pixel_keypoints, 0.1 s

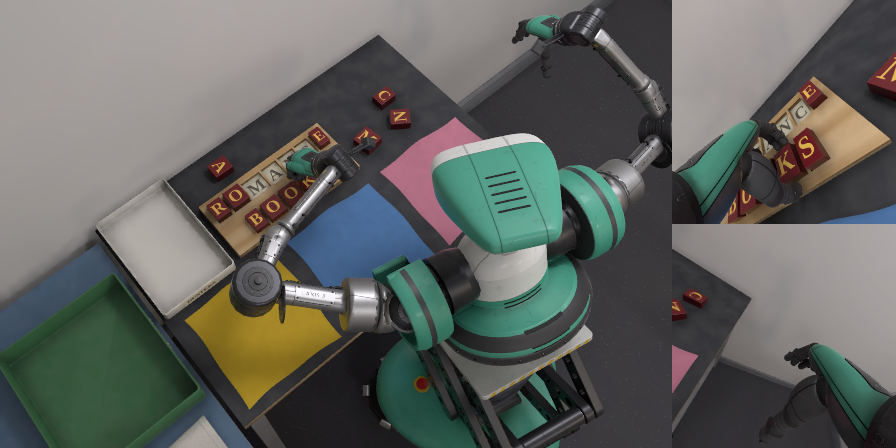R 455 -392 1662, 4 44 90, -47 -79 40, 96, tips 15 -12 123, 21 106 124, 4 106 125, -13 107 122, -28 104 102. L -66 -103 1704, -10 53 84, 65 68 -35, 59, tips 16 -10 124, 24 -86 125, 7 -84 126, -10 -40 62, -21 -39 57. Base. Camera 1520, -4 -44 -90

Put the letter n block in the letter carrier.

L475388500481448501462419499t499500500i500501500m500500500r499501503l500500502
